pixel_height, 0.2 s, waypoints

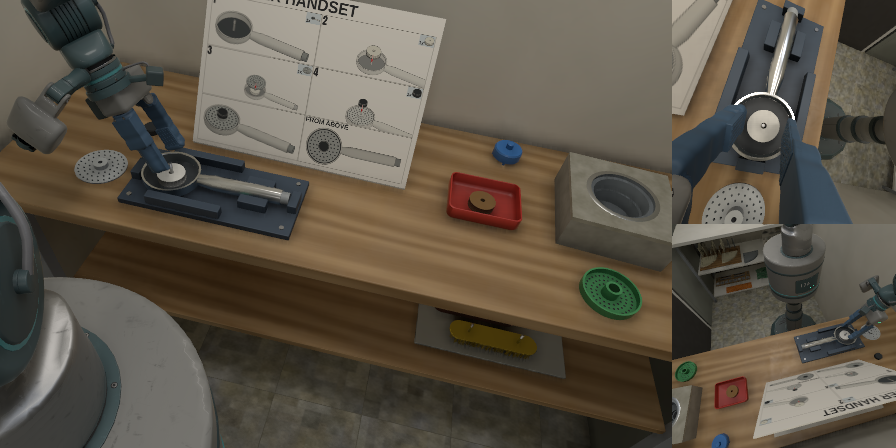R -241 570 627, 41 89 -18, -23 -8 -97, 47. Base. Camera 642, 7 74 67, 100 -9 0

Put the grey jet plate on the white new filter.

R140154077499496513491 B501499500
